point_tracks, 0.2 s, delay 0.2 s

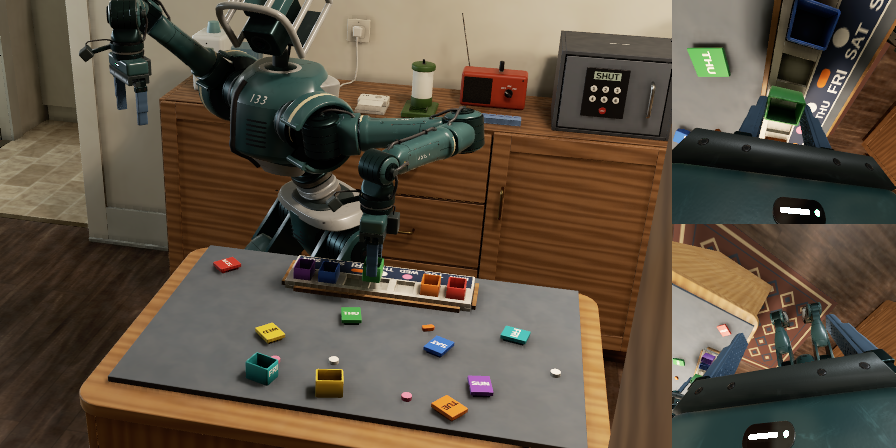R -441 -243 1921, -3 90 43, -54 -37 75, 110. L 76 80 1780, -2 90 43, 20 -41 89, 45. Base. Camera 905, 3 -90 -43
0: (126.8, 55.7, 1.870)
1: (142.3, 118.9, 1.872)
2: (120.0, 102.3, 1.970)
10: (375.6, 208.5, 1.729)
11: (375.8, 255.9, 1.809)
12: (370.4, 270.7, 1.751)
base: (0.000, 0.000, 0.000)

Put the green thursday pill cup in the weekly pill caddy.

0: (126.9, 55.6, 1.870)
1: (142.4, 118.8, 1.872)
2: (120.1, 102.2, 1.970)
10: (381.6, 212.5, 1.737)
11: (381.9, 260.1, 1.815)
12: (376.8, 273.9, 1.761)
